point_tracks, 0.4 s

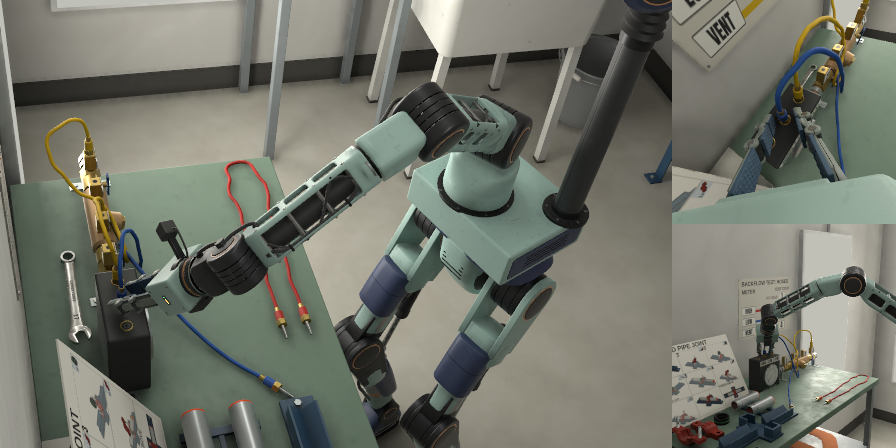R -335 118 1621, -69 21 69, 47 -60 65, 34. Camera 2307, 13 -69 -71
0: (171.4, 282.8, 1.538)
1: (118.2, 306.5, 1.603)
2: (138.4, 284.9, 1.639)

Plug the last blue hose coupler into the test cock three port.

0: (194.6, 264.2, 1.498)
1: (135.5, 295.1, 1.551)
2: (154.7, 275.5, 1.591)
